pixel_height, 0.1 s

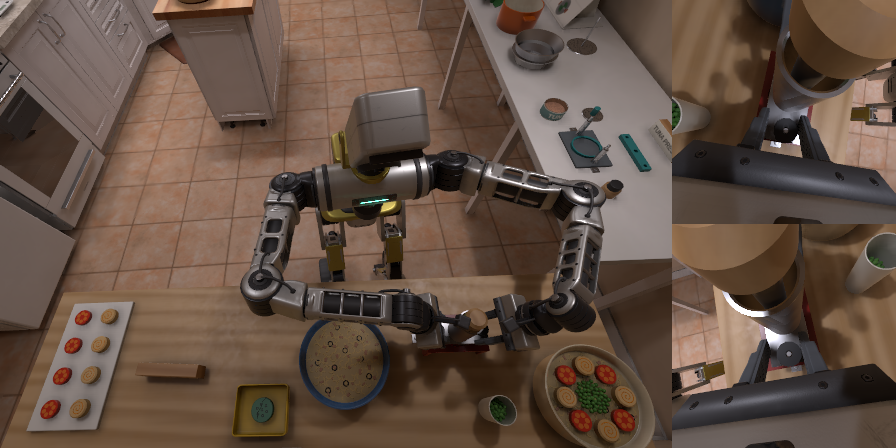R 217 799 154, 53 84 1, 1 0 -100, 41. L 302 799 147, -53 85 -1, -2 0 100, 40. Base. Camera 911, -4 87 49, 100 5 0

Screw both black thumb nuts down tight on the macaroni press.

R432327112501490501499 L488330113499489500498
